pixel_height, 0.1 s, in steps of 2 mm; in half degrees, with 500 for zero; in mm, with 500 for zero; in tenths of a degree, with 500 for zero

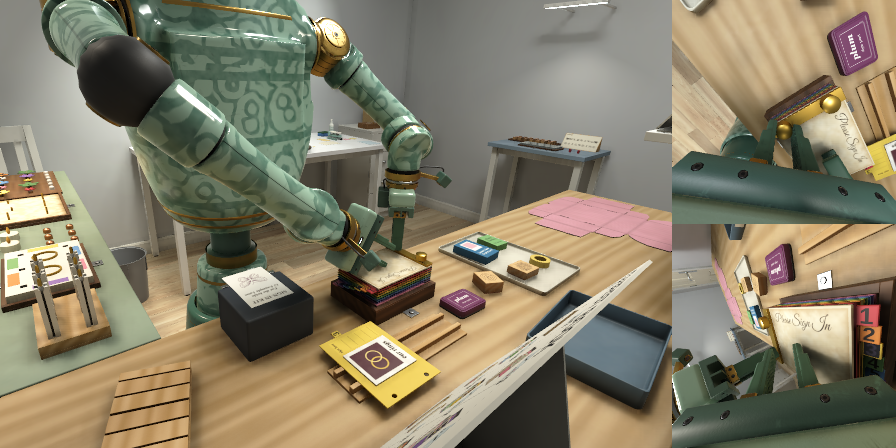R 103 315 660, 65 54 54, -42 84 -34, 25. L 138 320 730, 1 100 0, -11 0 -99, 21. Base. Camera 1212, 1 36 93, 100 -3 0

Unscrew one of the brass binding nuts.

R383253448500500500501 L396241446499477500479 B500500500
